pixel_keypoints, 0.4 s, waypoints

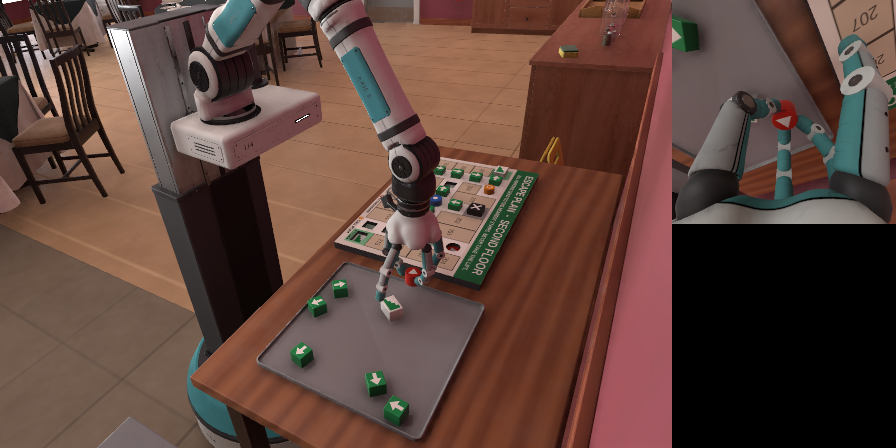R 154 97 947, 8 83 55, 87 21 -45, 27, tips 0 -20 146, 89 -29 145, 13 18 146, -13 18 146, -89 -29 145. Base. Camera 689, -9 -83 -55

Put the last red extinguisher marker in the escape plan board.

R609449593599519582614521594t500512494i500500500m493491495r507491495l500500500 B500500500
